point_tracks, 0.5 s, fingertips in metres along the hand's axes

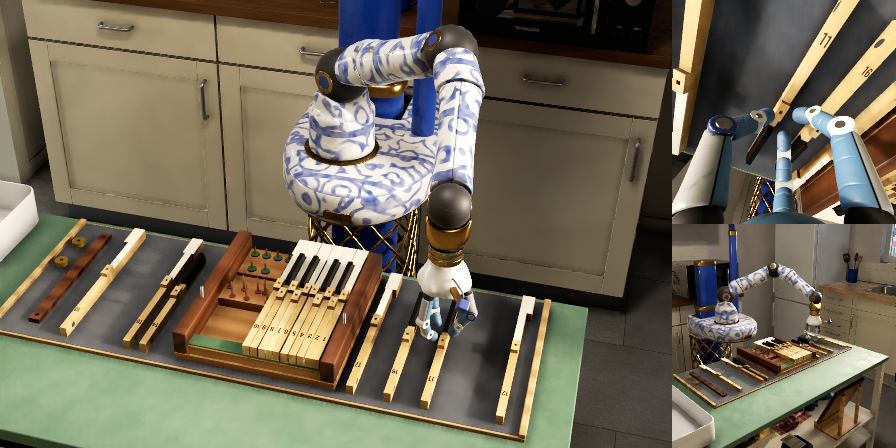R 182 180 1783, 0 83 55, -96 -16 23, 25, tips 0 -21 147, 18 10 147, -18 10 147. Base. Camera 1197, 1 -83 -55
0: (443.9, 270.8, 1.717)
1: (452.5, 328.7, 1.778)
2: (427.2, 324.1, 1.788)
3 thumb: (0.000, -0.021, 0.147)
4 index: (0.018, 0.010, 0.147)
5 middle: (-0.018, 0.010, 0.147)
base: (0.000, 0.000, 0.000)

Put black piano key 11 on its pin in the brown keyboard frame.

0: (442.9, 273.6, 1.720)
1: (451.9, 331.4, 1.781)
2: (426.4, 326.8, 1.791)
5 middle: (-0.017, 0.010, 0.147)
